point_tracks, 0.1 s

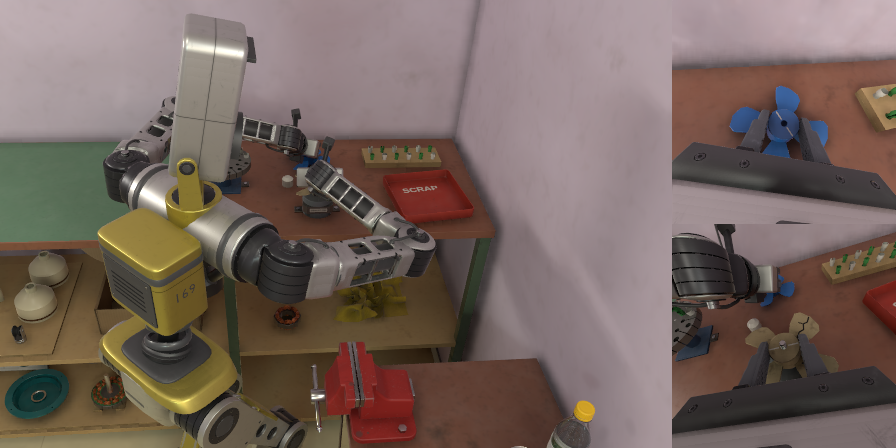R -47 -117 1639, -7 -5 100, 100 1 7, 40. L -84 -211 1871, 20 7 98, 96 21 -21, 41. Base. Camera 1006, 5 -79 -61
0: (319.1, 176.6, 1.519)
1: (305.5, 177.6, 1.637)
2: (328.6, 177.8, 1.641)
10: (296.1, 143.8, 1.753)
11: (316.2, 153.6, 1.864)
12: (296.8, 149.7, 1.877)
base: (0.000, 0.000, 0.000)

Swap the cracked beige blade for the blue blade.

0: (319.1, 174.3, 1.515)
1: (307.4, 175.4, 1.632)
2: (326.8, 175.6, 1.636)
10: (296.1, 141.5, 1.748)
11: (309.9, 150.2, 1.863)
12: (303.2, 148.9, 1.868)
